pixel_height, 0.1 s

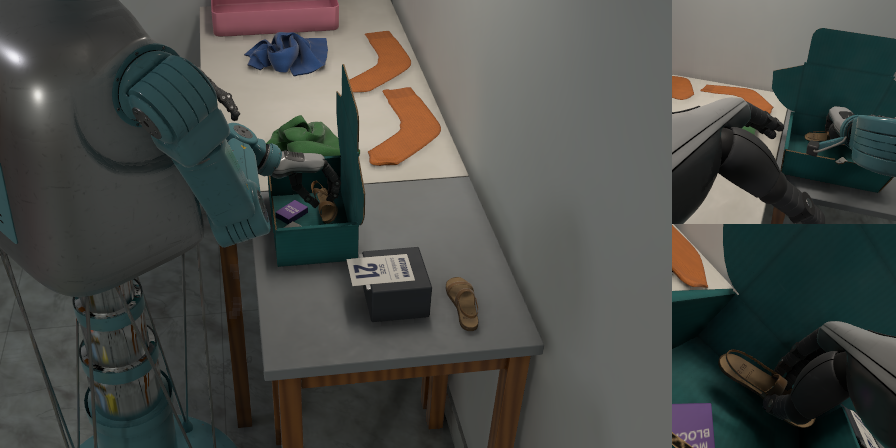R -26 1049 1477, 39 92 -2, 91 -38 15, 18, tips 14 26 124, 21 62 126, 4 58 123. L -259 919 1563, 42 67 -61, -83 0 -57, 96, tips 15 12 123, 21 -106 124, 4 -106 125. Base. Camera 1119, 0 60 80, 100 0 0

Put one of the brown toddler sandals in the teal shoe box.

R323209038500500501485t502512497i499487496 L208120199t500500500i500500500m500500500
